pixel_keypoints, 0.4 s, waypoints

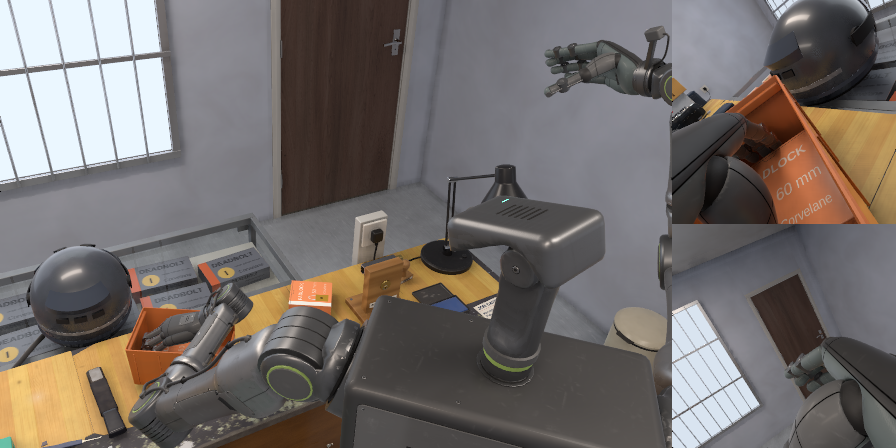R 417 -292 1162, -88 14 46, 26 -67 70, 114, tips 18 -13 147, 25 124 148, 5 125 149, -15 125 145, -33 123 122. L -399 329 1534, -22 80 56, 98 19 10, 114, tips 18 19 143, 25 -131 145, 5 -131 145, -15 -132 141, -33 -127 120. Camera 1195, 5 -82 -57

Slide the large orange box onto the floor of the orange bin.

R782248500 L359638493367698496317669484t500501500i500499499m500500500r500499500l499497497
